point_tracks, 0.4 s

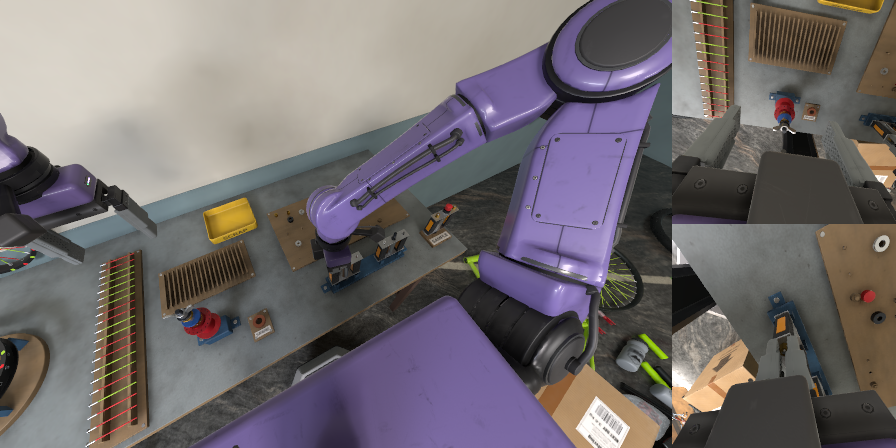R -4 100 545, 0 58 81, -25 -79 57, 9. L -357 26 359, 0 58 82, 89 -37 26, 94. Base. Head -27 55. Camera 620, 0 -58 -82
0: (332.7, 238.1, 0.448)
1: (334.7, 269.6, 0.537)
2: (331.7, 258.9, 0.554)
10: (28.5, 185.7, 0.261)
11: (151.4, 226.0, 0.374)
12: (69.2, 253.7, 0.344)
base: (0.000, 0.000, 0.000)
head: (-0.470, 0.953)

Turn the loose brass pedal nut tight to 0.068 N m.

0: (333.0, 238.2, 0.448)
1: (330.4, 266.8, 0.542)
2: (336.6, 261.6, 0.550)
10: (28.3, 185.7, 0.261)
11: (151.4, 226.0, 0.374)
12: (69.1, 253.7, 0.344)
